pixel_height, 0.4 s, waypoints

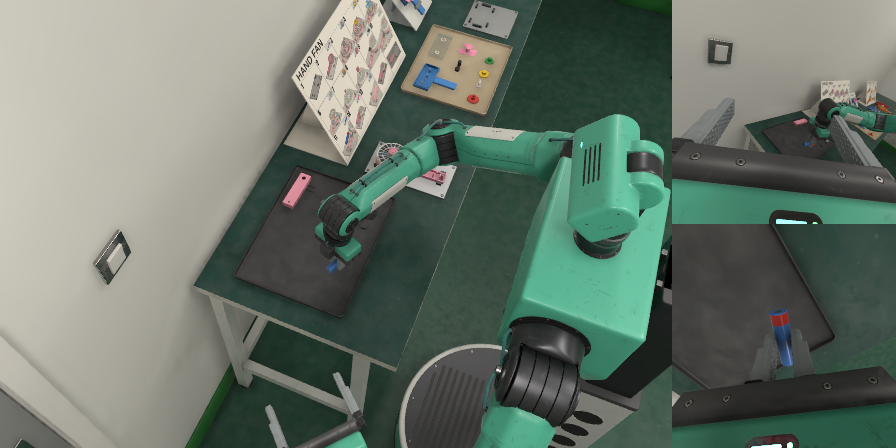R 19 1415 801, 0 100 1, 69 1 -72, 17. L -38 1051 341, -41 7 91, 90 -13 41, 110. Base. Camera 1526, 1 84 54, 100 -1 0

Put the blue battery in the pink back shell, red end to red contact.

R360233111500448499484 L304397475500500500500 B500500500
